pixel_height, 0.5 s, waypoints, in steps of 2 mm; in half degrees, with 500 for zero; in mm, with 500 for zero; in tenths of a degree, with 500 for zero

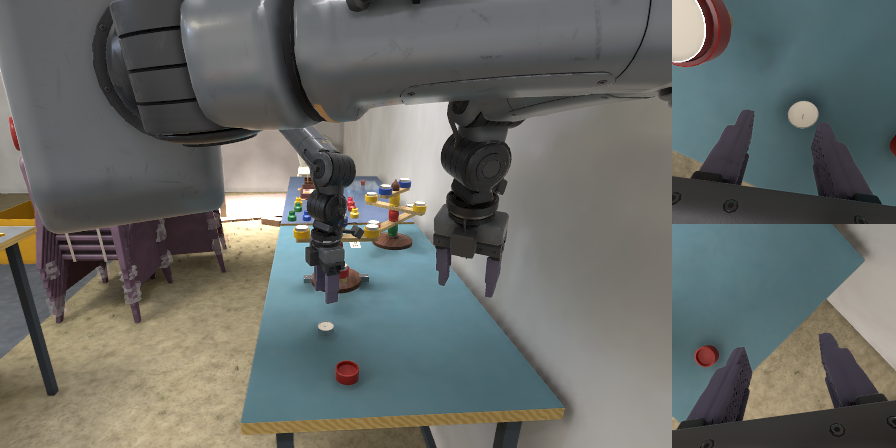R 212 283 553, 14 97 22, 86 0 -52, 62. L -19 444 805, -1 100 1, 42 1 -91, 53. Base. Camera 1336, 0 33 95, 100 -1 0

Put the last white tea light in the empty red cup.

R466279527500500500500 L325310428500511499500 B500500500
